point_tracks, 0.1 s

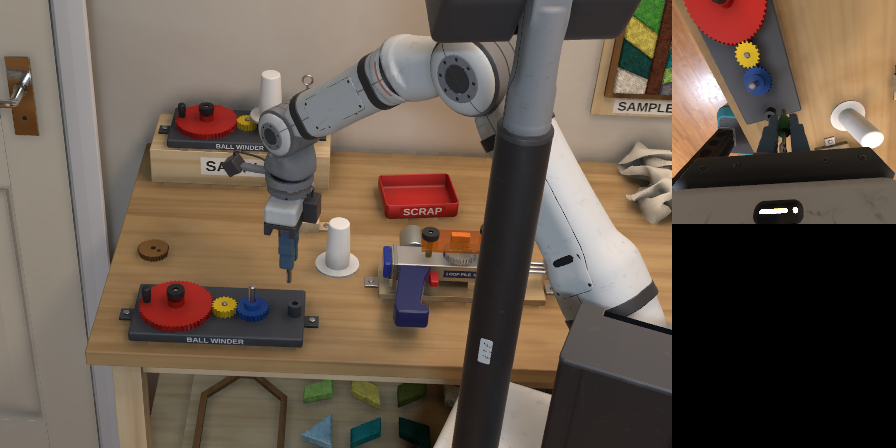R -71 49 1685, -3 82 57, 22 -55 81, 14. Camera 1111, 4 -82 -57
0: (288.4, 188.6, 1.618)
1: (284.8, 262.2, 1.672)
2: (290.5, 249.4, 1.699)

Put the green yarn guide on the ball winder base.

0: (292.4, 198.0, 1.603)
1: (289.9, 269.3, 1.663)
2: (293.3, 261.5, 1.679)
